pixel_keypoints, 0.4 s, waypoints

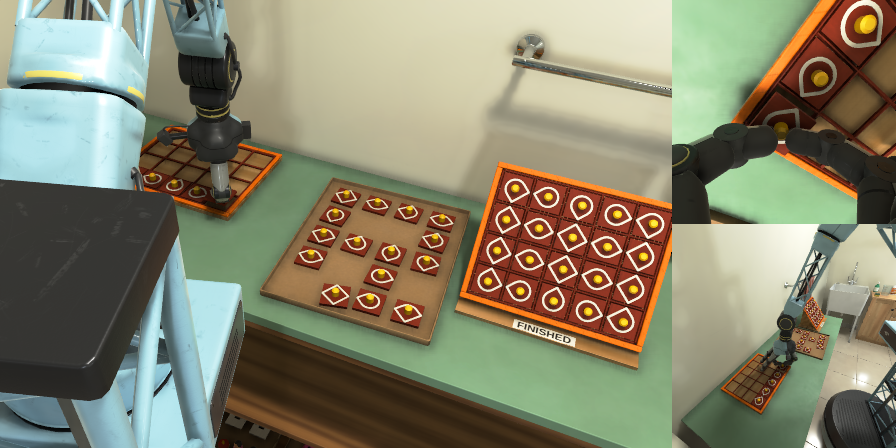R -229 -70 1205, -6 72 69, -21 -69 69, 6, tips 0 -18 158, 30 110 168, 0 11 160, -30 111 168. Camera 772, 4 -76 -64

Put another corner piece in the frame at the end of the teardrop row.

R379374502384451504384442501t500501499m500497499r500500500
